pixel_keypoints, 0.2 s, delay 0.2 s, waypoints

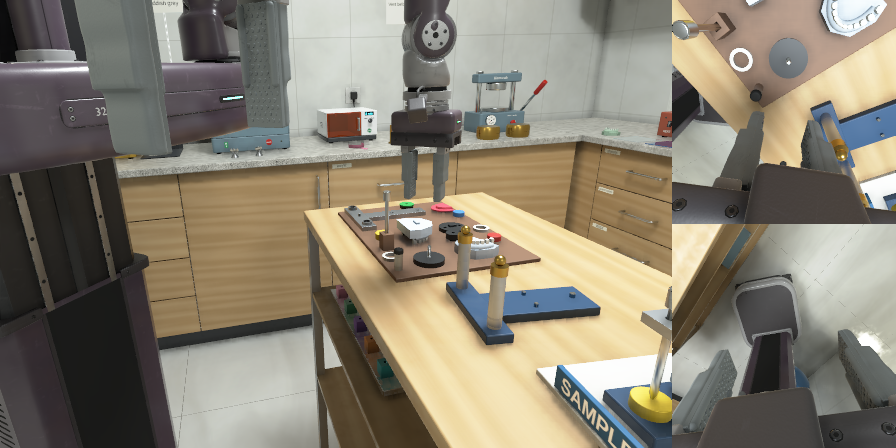R -68 -61 249, 3 94 33, -44 31 -85, 94. L 139 -52 693, 4 95 32, 87 13 -48, 36. Base. Camera 1187, -3 -94 -33

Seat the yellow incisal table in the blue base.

R346073497434326498293359496 L583332525600447528562444519 B500500500
